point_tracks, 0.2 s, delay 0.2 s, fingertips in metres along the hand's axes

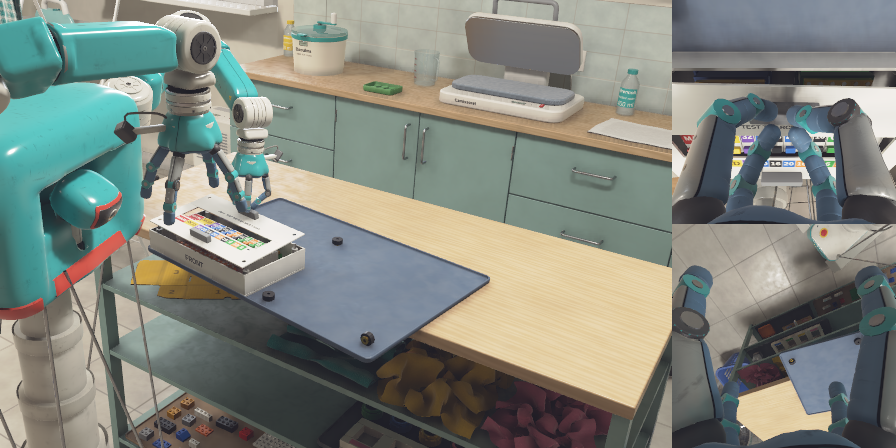R -202 -37 1026, -4 91 41, 26 -38 89, 126, tips 0 -73 123, 72 0 123, 0 72 123, -72 0 123. L -201 -41 1654, -9 94 33, 99 6 10, 12, tips 0 12 119, 16 0 121, 0 -13 122, -15 0 122. Base. Camera 756, 4 -91 -40
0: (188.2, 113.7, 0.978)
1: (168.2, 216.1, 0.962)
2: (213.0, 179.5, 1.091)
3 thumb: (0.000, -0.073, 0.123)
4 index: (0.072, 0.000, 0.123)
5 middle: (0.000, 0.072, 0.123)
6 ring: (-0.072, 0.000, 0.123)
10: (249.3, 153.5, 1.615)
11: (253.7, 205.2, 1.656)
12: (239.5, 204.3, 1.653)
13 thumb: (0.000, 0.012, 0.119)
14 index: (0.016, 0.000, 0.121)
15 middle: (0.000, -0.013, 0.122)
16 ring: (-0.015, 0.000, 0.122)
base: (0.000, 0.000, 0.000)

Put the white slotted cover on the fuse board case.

0: (188.1, 113.7, 0.978)
1: (168.2, 216.1, 0.962)
2: (213.0, 179.5, 1.091)
10: (250.3, 153.9, 1.618)
11: (251.0, 205.6, 1.657)
12: (241.9, 204.9, 1.654)
13 thumb: (0.000, -0.016, 0.094)
14 index: (-0.025, 0.000, 0.079)
15 middle: (0.000, 0.027, 0.073)
16 ring: (0.025, 0.000, 0.077)
